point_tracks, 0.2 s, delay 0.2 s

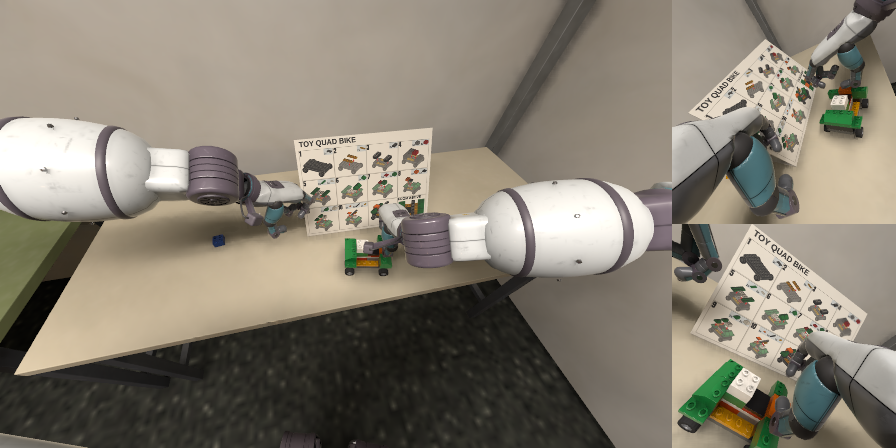R 138 39 641, 0 51 86, 0 -86 51, 22, tips 25 29 134, 25 88 136, 9 55 92. L -119 -1 609, 1 62 78, -66 59 -46, 26, tips 24 -26 134, 25 -90 135, 9 -54 93. Base. Head 6 51. Camera 606, 0 -63 -77
0: (392.4, 213.9, 0.537)
1: (384.0, 243.4, 0.630)
2: (382.3, 230.2, 0.651)
3: (0.025, 0.029, 0.134)
4: (0.025, 0.088, 0.136)
5: (0.009, 0.055, 0.092)
10: (282.8, 190.3, 0.515)
11: (284.7, 227.8, 0.599)
12: (297.4, 217.9, 0.620)
13: (0.024, -0.026, 0.134)
14: (0.025, -0.090, 0.135)
15: (0.009, -0.054, 0.093)
base: (0.000, 0.000, 0.000)
head: (0.109, 0.885)

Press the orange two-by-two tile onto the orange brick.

0: (392.6, 215.3, 0.539)
1: (384.3, 244.8, 0.631)
2: (382.5, 229.5, 0.655)
3: (0.025, 0.023, 0.138)
5: (0.008, 0.055, 0.092)
10: (283.1, 190.1, 0.516)
11: (284.9, 227.6, 0.600)
12: (297.6, 217.7, 0.621)
14: (0.024, -0.090, 0.135)
15: (0.008, -0.054, 0.092)
